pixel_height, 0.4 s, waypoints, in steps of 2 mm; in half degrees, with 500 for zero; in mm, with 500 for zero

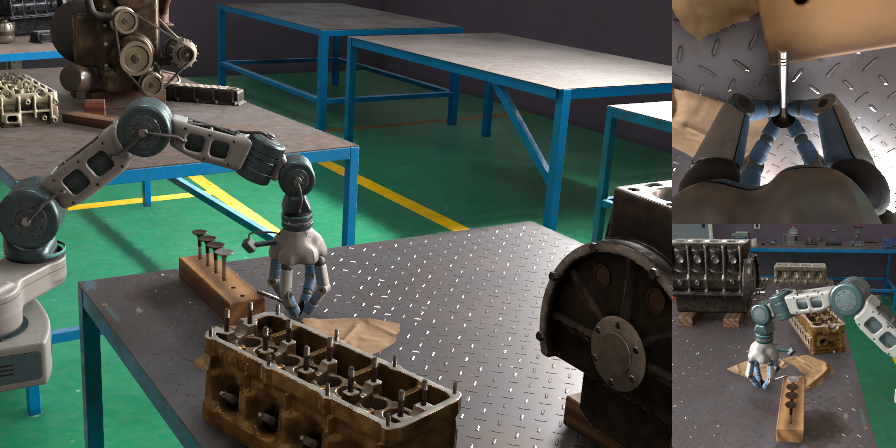R -45 722 1787, 5 100 2, 43 -4 90, 19, tips 0 -19 157, 19 0 157, 0 19 158, -19 0 158. Camera 1501, 1 30 95, 100 -4 0

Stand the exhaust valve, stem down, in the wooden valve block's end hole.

R298303389501500499481t500504499i493500497m500493498r507500498
